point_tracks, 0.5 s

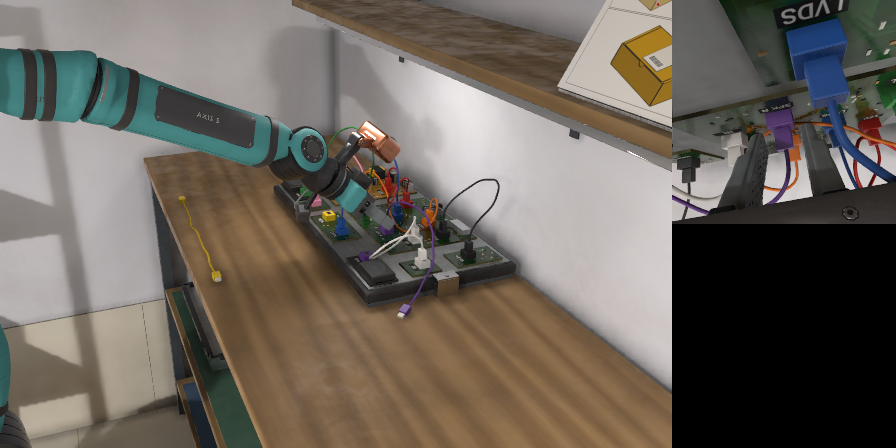R 88 -10 1357, 70 50 52, -36 -39 85, 30. Base. Camera 616, -1 -91 -41
0: (337.6, 184.4, 1.294)
1: (387.5, 222.9, 1.336)
2: (376.6, 212.8, 1.378)
base: (0.000, 0.000, 0.000)

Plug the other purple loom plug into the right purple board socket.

0: (319.1, 168.7, 1.266)
1: (372.4, 205.7, 1.308)
2: (361.5, 195.7, 1.350)
